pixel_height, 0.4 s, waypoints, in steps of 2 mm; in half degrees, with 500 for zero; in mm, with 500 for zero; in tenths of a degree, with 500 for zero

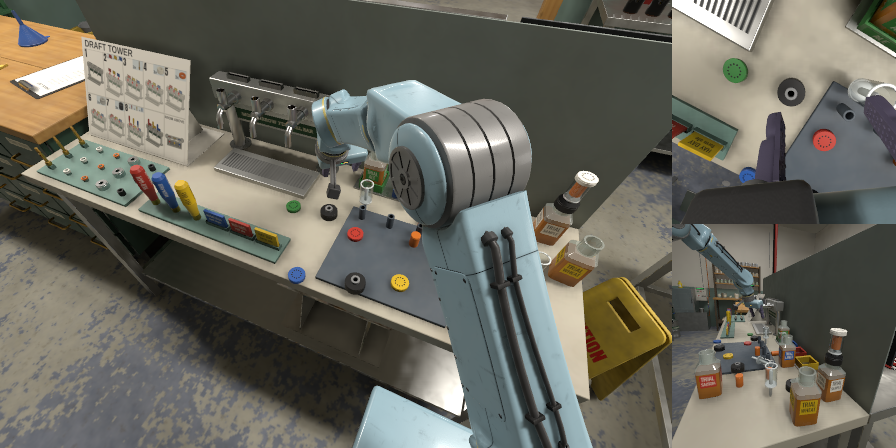R -19 496 578, -11 93 35, 96 0 29, 62. Base. Camera 1472, 0 77 64, 100 0 0

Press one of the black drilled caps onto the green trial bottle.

R319207435500510500500 B500500500
